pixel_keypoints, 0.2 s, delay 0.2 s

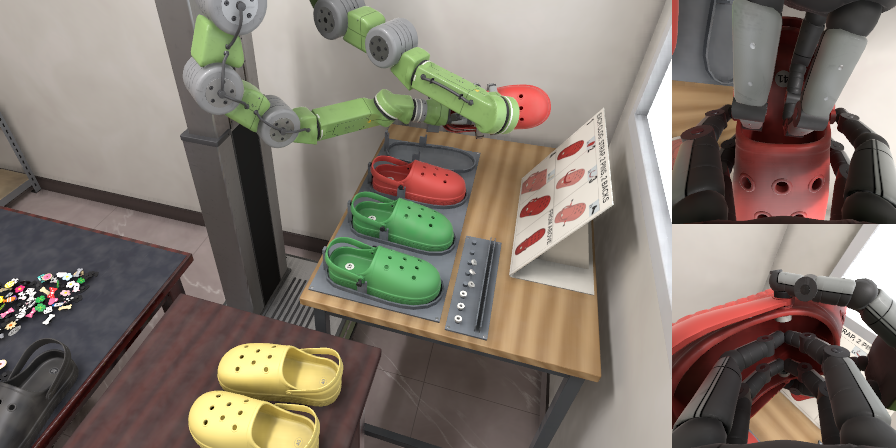R 374 -289 1304, 99 3 17, 16 20 -97, 0, tips 18 -6 147, 18 7 146, -18 5 145, -18 -6 146. L 390 -300 1293, 18 -26 95, -13 -96 -24, 110, tips 18 63 149, 18 -63 149, -18 -55 151, -18 52 151. Base. Camera 898, -3 -75 -66

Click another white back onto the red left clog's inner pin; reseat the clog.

R594344505635349505639349505t500503499i500496498m500498499r500503498 L653323496647286496648353495t500447498i500580482m500573479r500431479 B500500500
